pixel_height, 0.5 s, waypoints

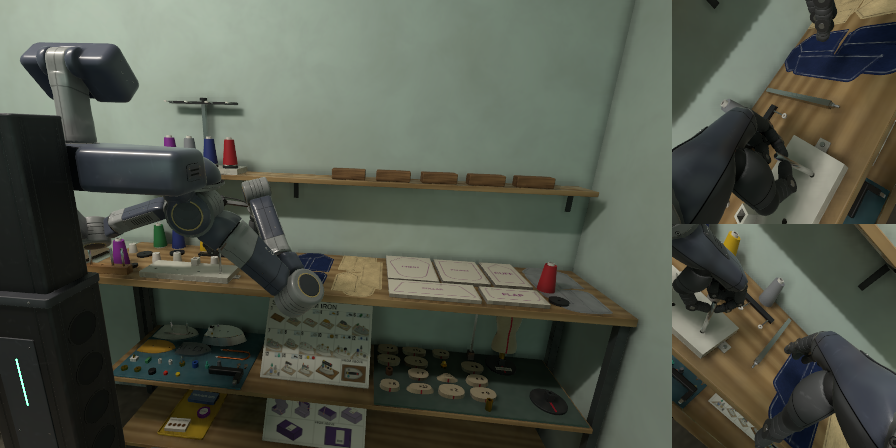R -236 365 1039, -1 100 9, -10 -9 99, 96, tips 15 -12 123, 21 106 124, 4 106 125, -13 107 122, -28 104 102. L -388 432 1117, 5 100 6, -60 8 -80, 0, tips 17 -35 106, 19 -53 108, 6 -43 64, -10 -41 58, -21 -39 54. Base. Camera 522, 1 27 96, 100 -3 0

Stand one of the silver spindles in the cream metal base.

R258244157500500500500t500500500i500500500r500500500 L219254086498500499500t500494497i501505496m500500500r500500500l500499500 B500500500
